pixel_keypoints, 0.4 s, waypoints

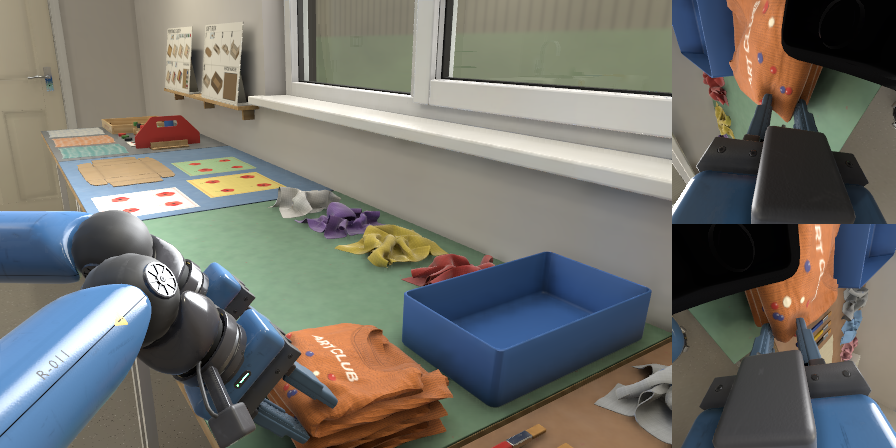R -28 191 546, 61 58 54, 64 -76 9, 34. L -85 155 651, 62 59 52, -64 76 -10, 34. Base. Camera 1209, 0 -95 -32

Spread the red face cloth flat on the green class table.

R347682452412810453451748459 L321596462378712461411663466 B500500500
